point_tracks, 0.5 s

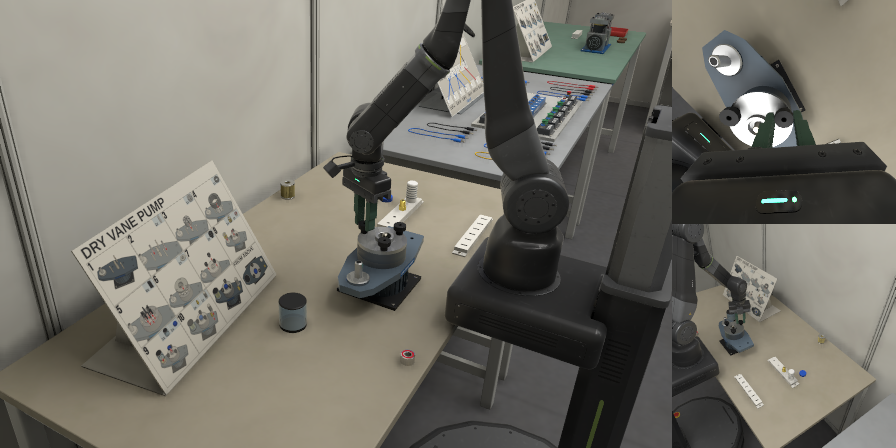R 63 -5 1353, -1 88 48, -58 -40 71, 26. Base. Camera 799, 1 -88 -48
0: (365.9, 170.6, 1.296)
1: (370.4, 224.9, 1.337)
2: (357.4, 216.7, 1.370)
base: (0.000, 0.000, 0.000)

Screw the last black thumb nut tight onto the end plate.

0: (365.5, 170.7, 1.296)
1: (360.2, 224.3, 1.340)
2: (366.9, 217.6, 1.367)
